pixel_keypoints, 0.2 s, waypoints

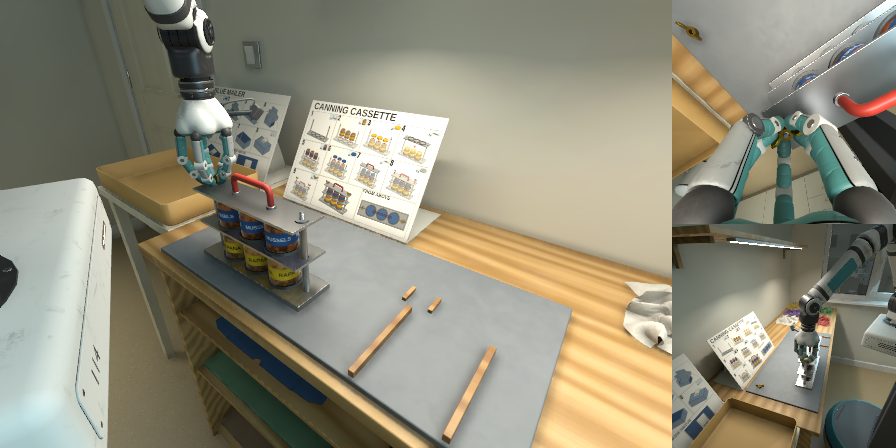R -245 -98 687, 1 87 48, -61 39 -69, 18, tips 0 -12 147, 13 -4 148, 12 16 147, -12 16 147, -15 -5 147. Base. Camera 1252, -1 -88 -48

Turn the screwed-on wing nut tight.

R366335500382424492374429509t500512495i483506491m492489493r507489493l516506492 B500500500
